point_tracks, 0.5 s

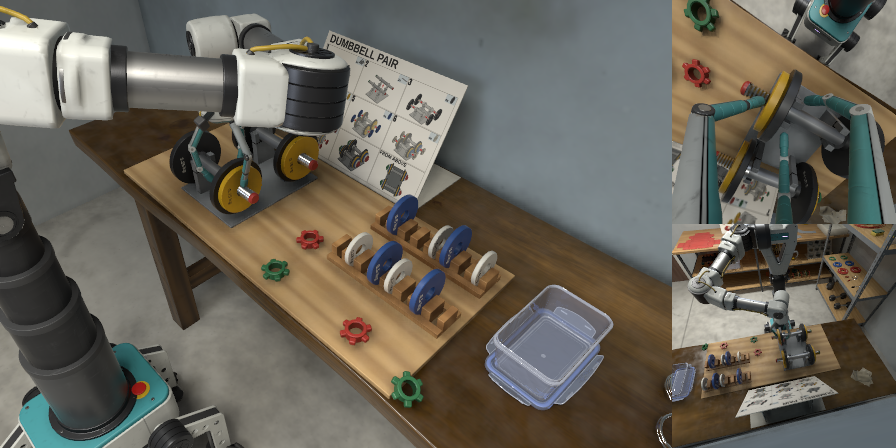R -222 -107 1145, 0 75 66, -70 -47 53, 69, tips 0 -40 200, 36 21 200, -36 21 199. Base. Camera 797, 0 -75 -66
0: (222.9, 123.8, 1.065)
1: (243.5, 181.9, 1.121)
2: (218.4, 164.3, 1.168)
3: (0.000, -0.040, 0.200)
4: (0.036, 0.021, 0.200)
5: (-0.036, 0.021, 0.199)
base: (0.000, 0.000, 0.000)

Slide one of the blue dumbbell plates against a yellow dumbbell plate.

0: (222.8, 105.6, 1.038)
1: (244.1, 166.2, 1.094)
2: (218.1, 148.6, 1.141)
3: (0.000, -0.041, 0.200)
4: (0.035, 0.021, 0.199)
5: (-0.035, 0.021, 0.199)
